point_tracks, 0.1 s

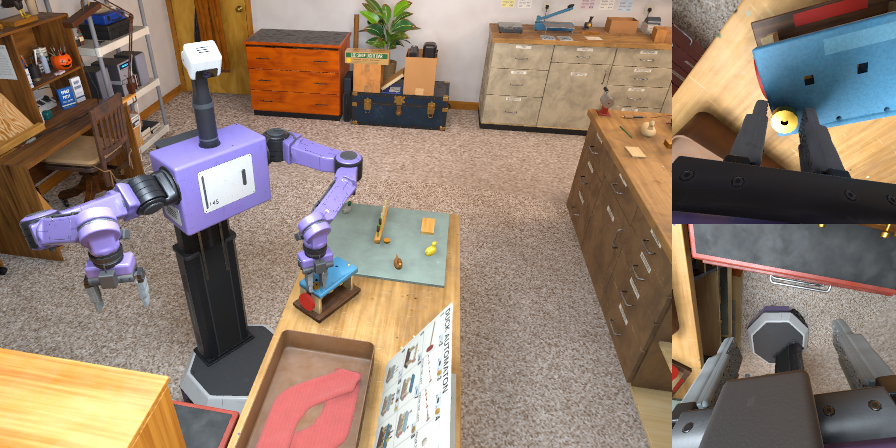R -497 180 1166, 1 83 56, -99 10 -12, 94. L -59 185 1513, 0 83 55, 92 -22 33, 33. Base. Camera 1130, -1 -83 -56
0: (108.1, 259.8, 1.099)
1: (147.0, 297.6, 1.173)
2: (96.1, 303.2, 1.159)
10: (314.3, 252.2, 1.447)
11: (323.5, 281.7, 1.522)
12: (307.1, 286.3, 1.505)
base: (0.000, 0.000, 0.000)

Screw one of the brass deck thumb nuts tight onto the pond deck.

0: (108.1, 259.8, 1.099)
1: (147.0, 297.5, 1.173)
2: (96.2, 303.1, 1.159)
10: (314.3, 252.0, 1.446)
11: (318.5, 282.9, 1.516)
12: (312.2, 284.7, 1.509)
